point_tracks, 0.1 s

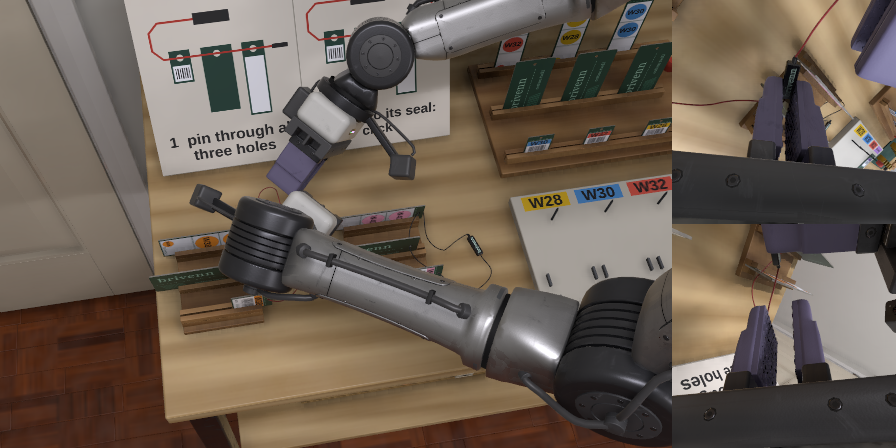R -54 -53 903, -58 76 27, -24 16 -96, 16. L -31 17 896, 19 -1 98, 60 -79 -12, 7. Base. Camera 884, 2 -46 -89
0: (350.0, 91.3, 0.870)
1: (292.5, 174.9, 0.920)
2: (283.1, 178.1, 0.886)
10: (280.2, 241.5, 0.779)
11: (314.8, 228.7, 0.895)
12: (300.5, 247.8, 0.898)
base: (0.000, 0.000, 0.000)

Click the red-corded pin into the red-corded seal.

0: (336.3, 66.4, 0.862)
1: (289.4, 154.2, 0.922)
2: (277.0, 158.3, 0.889)
10: (283.5, 240.2, 0.778)
11: (315.2, 237.6, 0.895)
12: (303.6, 250.9, 0.897)
